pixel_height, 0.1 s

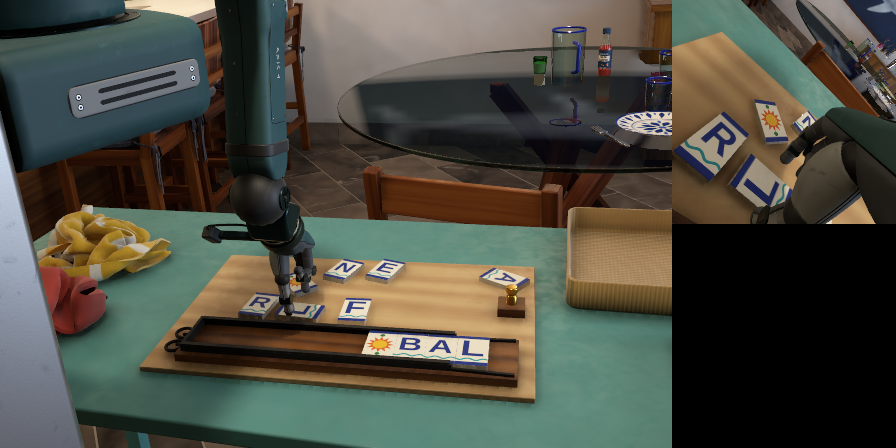R -99 546 1025, 1 100 0, 32 0 95, 35, tips 15 13 124, 15 81 125, 6 44 74. Base. Camera 590, -3 39 92, 100 7 0

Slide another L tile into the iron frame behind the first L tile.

R297300033500500500499t500500500i500501500m500500500 B500500500
